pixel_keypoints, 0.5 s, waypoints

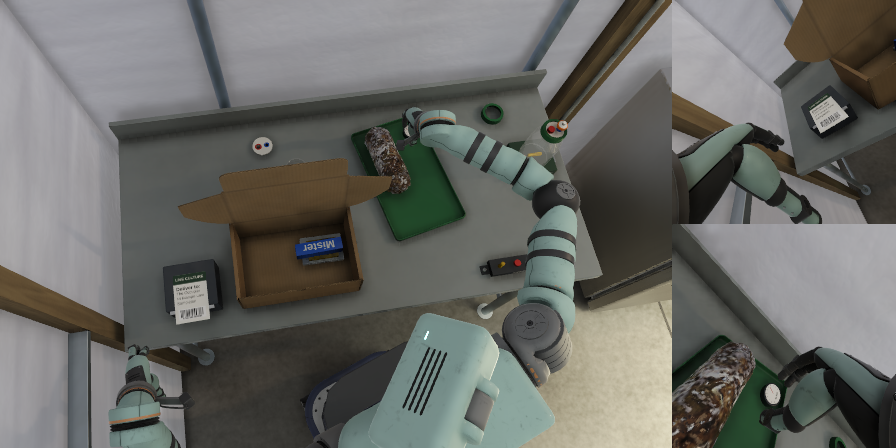R 186 -231 1339, -3 36 93, -17 -92 35, 42, tips 12 12 104, 18 66 105, 3 67 106. L -361 292 1033, -4 34 94, 47 83 -29, 81, tips 13 10 103, 18 -89 104, 3 -89 105. Base. Camera 1283, 4 -35 -94

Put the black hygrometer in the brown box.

R586304545579356543575330540t500500500i500501500m500501500 L297712500326756500307686500 B500500500
